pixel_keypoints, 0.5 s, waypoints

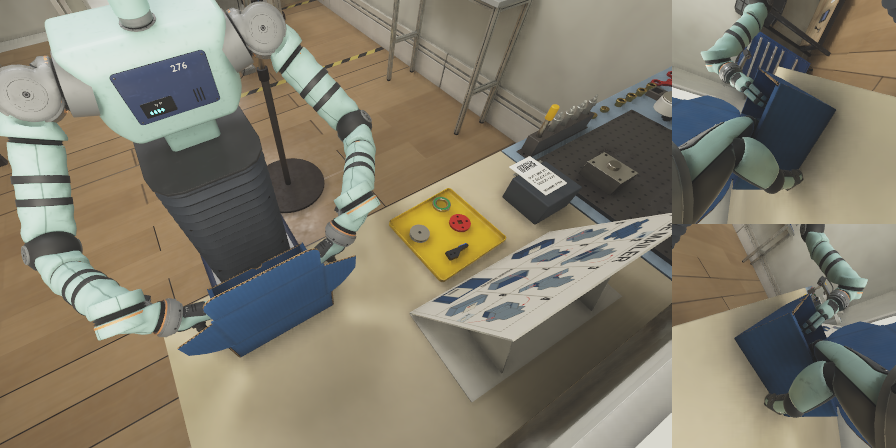R -225 217 667, 28 72 64, 85 -50 19, 25, tips 13 21 104, 17 58 106, 3 58 106. L -31 126 723, 10 80 59, 88 -35 33, 24, tips 12 -21 104, 18 -58 105, 4 -58 105. Base. Camera 1463, -4 -58 -81

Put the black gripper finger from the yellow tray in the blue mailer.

R310591359324661385374629392t500472500i500527500m500528500 L482457381503523403480543387t500507500i500493500m500493500 B500500500
